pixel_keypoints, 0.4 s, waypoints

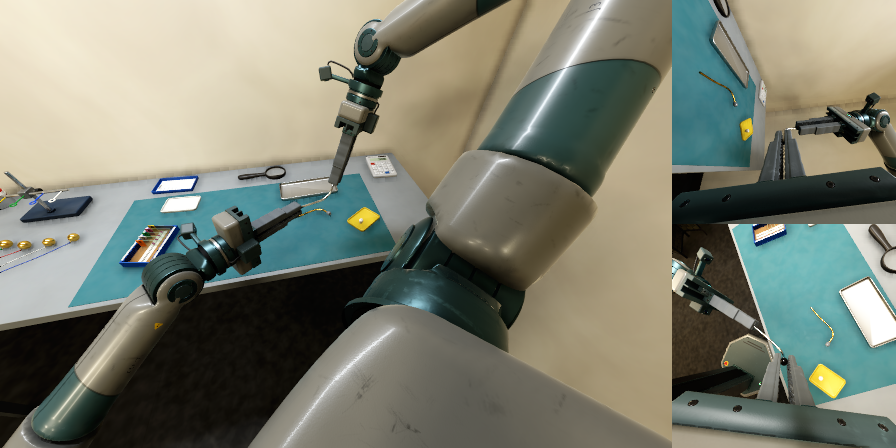R -1 -111 554, -30 80 52, 28 -44 85, 13. L -95 -32 527, 65 -48 59, 4 -75 -65, 4. Camera 529, 0 -70 -71

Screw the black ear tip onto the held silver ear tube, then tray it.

R516355501496435489502427512 L411517500457473505457483496
